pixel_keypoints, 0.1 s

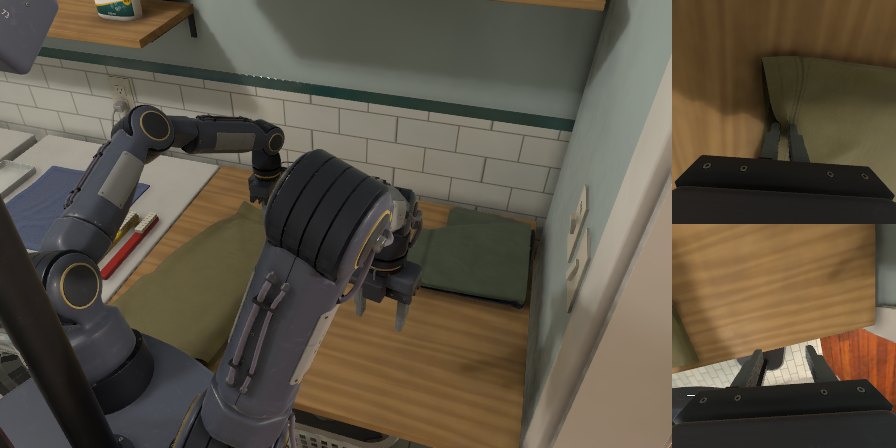R 74 151 954, 0 77 64, 89 29 -36, 60. L -167 -17 1444, -2 82 57, -31 54 -78, 12. Base. Camera 927, -1 -77 -64

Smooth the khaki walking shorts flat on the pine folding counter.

R547556500 L431427500430496496437482504
